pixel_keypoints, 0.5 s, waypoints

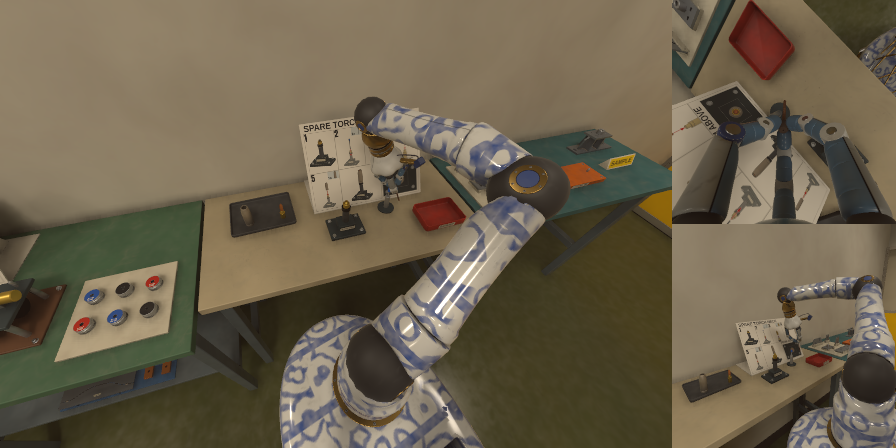R 170 -116 751, 37 47 80, -79 61 2, 6, tips 0 -12 146, 10 6 146, -8 5 146. Base. Camera 678, 0 -65 -76

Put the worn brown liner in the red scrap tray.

R579444608599457574595462584t500510495i488492493m512492493 B500500500
